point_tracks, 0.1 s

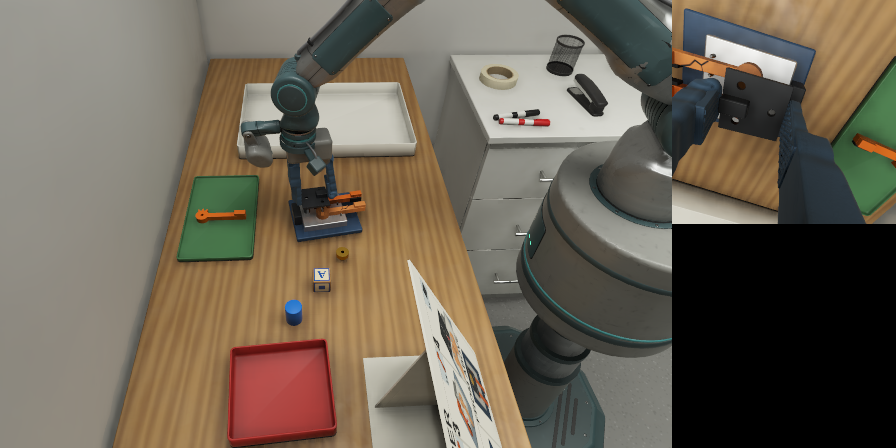R -72 -57 961, -3 69 73, -98 14 -17, 54. Base. Camera 736, 3 -69 -73
0: (297.9, 147.8, 0.874)
1: (317.4, 192.7, 0.967)
2: (281.6, 197.2, 0.954)
base: (0.000, 0.000, 0.000)

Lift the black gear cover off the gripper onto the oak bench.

0: (297.6, 143.9, 0.874)
1: (315.1, 189.4, 0.967)
2: (283.4, 193.4, 0.956)
